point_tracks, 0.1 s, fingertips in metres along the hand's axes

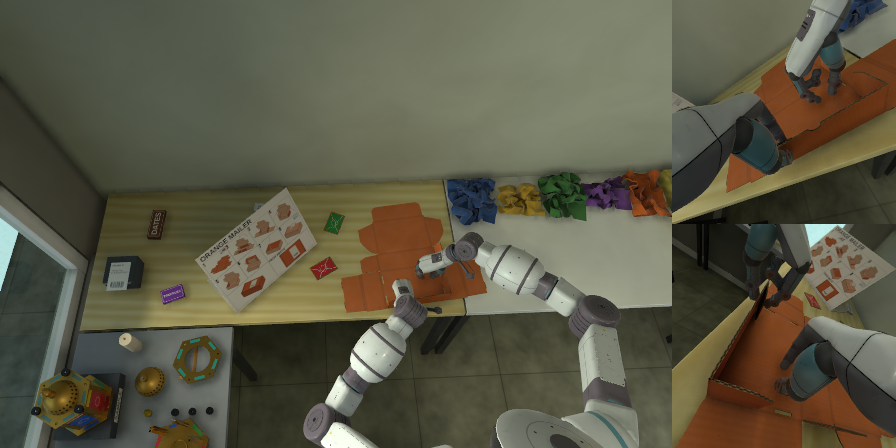R 357 203 1878, 1 48 88, -100 0 2, 7, tips 20 38 153, 24 77 154, 8 55 93. L 244 286 1794, 0 49 87, 15 86 -48, 1, tips 24 -44 153, 24 -75 154, 9 -56 79. Base. Camera 2578, -1 -47 -88
0: (431.3, 262.4, 1.773)
1: (429.8, 274.9, 1.878)
2: (422.8, 274.9, 1.878)
3 thumb: (0.020, 0.038, 0.153)
4 index: (0.024, 0.077, 0.154)
5 middle: (0.008, 0.055, 0.093)
10: (404.4, 287.8, 1.689)
11: (401.0, 302.4, 1.789)
12: (399.8, 297.2, 1.799)
13 thumb: (0.024, -0.044, 0.153)
14 index: (0.024, -0.075, 0.154)
15 middle: (0.009, -0.056, 0.079)
base: (0.000, 0.000, 0.000)

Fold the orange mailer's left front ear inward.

0: (431.2, 264.1, 1.785)
1: (431.2, 276.6, 1.890)
2: (421.1, 276.6, 1.890)
3 thumb: (0.025, 0.031, 0.155)
4 index: (0.022, 0.087, 0.156)
10: (404.1, 287.6, 1.692)
11: (400.8, 302.1, 1.791)
12: (399.6, 297.1, 1.801)
13 thumb: (0.023, -0.044, 0.153)
15 middle: (0.009, -0.055, 0.083)
